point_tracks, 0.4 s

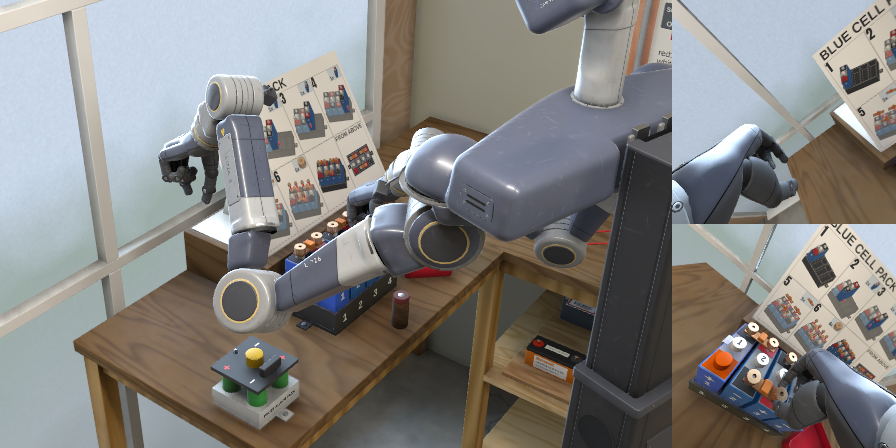R 57 24 1760, -1 85 52, -80 -32 51, 7, tips 13 32 124, 17 61 125, 7 45 70, -10 42 62, -21 41 56. L -231 -54 1542, -1 85 52, 78 33 -52, 14, tips 15 -26 125, 15 -67 125, 6 -44 74, -10 -40 66, -22 -39 59. Base. Camera 1085, 1 -85 -52
0: (367.2, 179.9, 1.697)
1: (371.0, 237.8, 1.753)
2: (359.6, 233.2, 1.767)
3: (0.013, 0.032, 0.124)
4: (0.017, 0.061, 0.125)
5: (0.007, 0.045, 0.070)
6: (-0.010, 0.042, 0.062)
7: (-0.021, 0.041, 0.056)
10: (190.8, 125.1, 1.479)
11: (202.8, 193.9, 1.533)
12: (188.5, 187.5, 1.551)
13: (0.015, -0.026, 0.125)
14: (0.015, -0.067, 0.125)
15: (0.006, -0.044, 0.074)
16: (-0.010, -0.040, 0.066)
17: (-0.022, -0.039, 0.059)
base: (0.000, 0.000, 0.000)

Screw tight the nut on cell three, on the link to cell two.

0: (367.4, 179.9, 1.697)
1: (372.7, 238.4, 1.751)
2: (358.3, 232.6, 1.768)
3: (0.017, 0.026, 0.124)
4: (0.015, 0.065, 0.125)
5: (0.007, 0.045, 0.069)
10: (191.0, 125.0, 1.479)
11: (203.0, 193.8, 1.533)
12: (188.7, 187.4, 1.551)
13: (0.016, -0.026, 0.125)
17: (-0.021, -0.039, 0.059)
